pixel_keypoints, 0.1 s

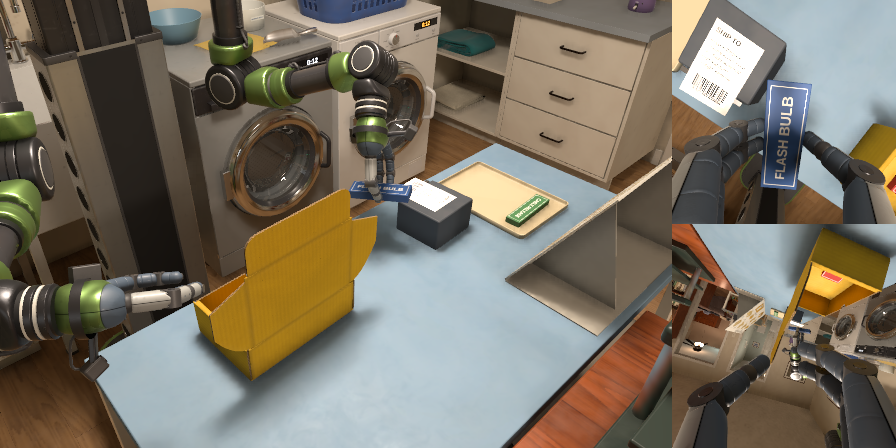R -196 82 706, 69 -9 72, -72 0 69, 30, tips 0 -24 146, 12 23 147, -12 23 147. L 89 -72 1109, 18 83 53, -30 56 -77, 37, tips 0 27 145, 12 -27 146, -12 -27 147. Base. Camera 737, -1 -80 -59

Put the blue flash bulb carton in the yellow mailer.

R250622500357597498334593502t500500500i500500500m500500500 L502378471507473475517457462t500493498i500507499m500508498 B500500500
